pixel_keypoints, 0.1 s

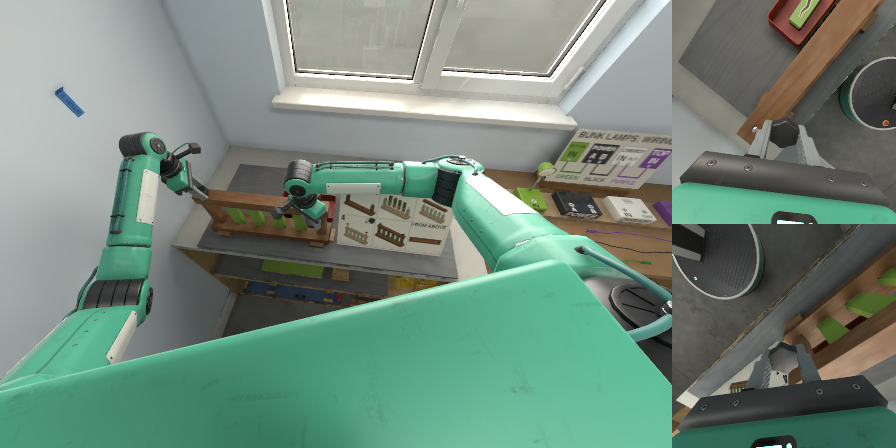R -78 -4 739, 6 53 85, -77 -51 38, 35. L -449 -108 751, 16 40 90, 37 82 -43, 35. Base. Camera 1625, 0 -55 -84

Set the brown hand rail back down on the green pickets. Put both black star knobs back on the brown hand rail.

R471445479483483490470479473 L333393498361439498355428490
